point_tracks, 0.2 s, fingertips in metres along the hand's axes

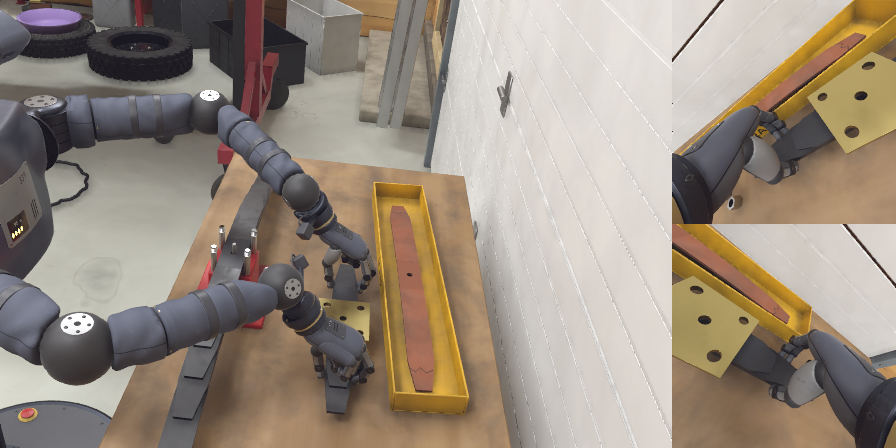R 5 260 1187, -7 83 56, 99 10 -2, 43, tips 16 17 125, 25 76 125, 8 75 125, -10 42 56, -22 42 51. L 20 124 1407, -8 86 50, -100 -10 1, 43, tips 15 -17 124, 23 -76 125, 5 -75 125, -10 -42 56, -22 -42 50. Base. Camera 892, 8 -84 -53
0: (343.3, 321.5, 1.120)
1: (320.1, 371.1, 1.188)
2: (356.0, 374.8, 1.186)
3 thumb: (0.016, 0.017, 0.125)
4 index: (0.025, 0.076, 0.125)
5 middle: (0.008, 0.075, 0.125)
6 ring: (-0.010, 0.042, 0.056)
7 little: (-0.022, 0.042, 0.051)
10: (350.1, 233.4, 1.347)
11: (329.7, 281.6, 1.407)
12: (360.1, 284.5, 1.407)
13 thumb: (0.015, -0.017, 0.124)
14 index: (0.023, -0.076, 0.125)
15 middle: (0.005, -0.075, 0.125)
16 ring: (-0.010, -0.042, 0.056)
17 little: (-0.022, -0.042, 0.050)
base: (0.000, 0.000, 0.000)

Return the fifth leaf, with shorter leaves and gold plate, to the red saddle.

0: (341.8, 318.9, 1.117)
1: (323.1, 369.2, 1.185)
2: (350.6, 371.9, 1.184)
3 thumb: (0.020, 0.065, 0.104)
4 index: (0.021, 0.049, 0.117)
5 middle: (0.006, 0.049, 0.115)
7 little: (-0.021, 0.041, 0.052)
10: (348.9, 230.9, 1.343)
11: (332.4, 279.7, 1.404)
12: (355.7, 281.9, 1.404)
13 thumb: (0.020, -0.064, 0.105)
14 index: (0.021, -0.051, 0.118)
15 middle: (0.005, -0.050, 0.116)
16 ring: (-0.010, -0.043, 0.056)
